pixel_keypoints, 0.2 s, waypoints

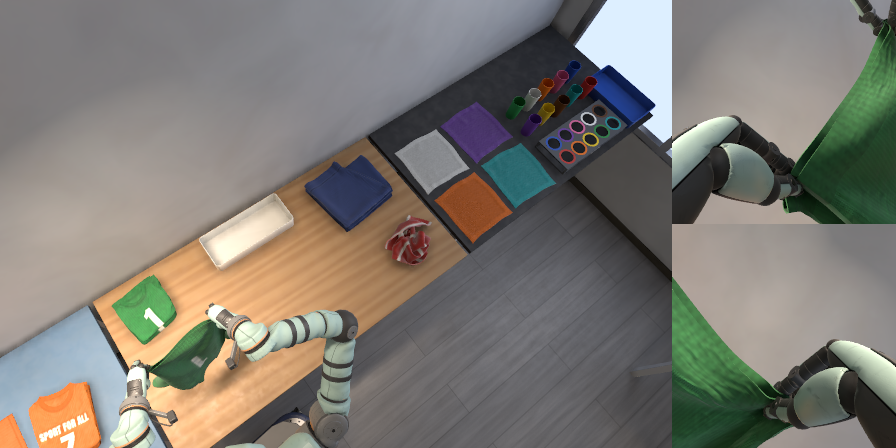R -326 243 1274, -35 12 93, -69 -70 -17, 0, tips 13 35 105, 18 42 105, 3 38 106. L -484 371 1207, -17 1 99, 24 97 3, 0, tips 11 -35 105, 18 -42 105, 4 -41 105. Base. Camera 2662, 5 -39 -92

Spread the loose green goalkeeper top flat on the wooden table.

R382634485380634486374627486t506537476i497475485m502488492 L296736484308719485306708485t507463477i496525485m500512493 B500500500
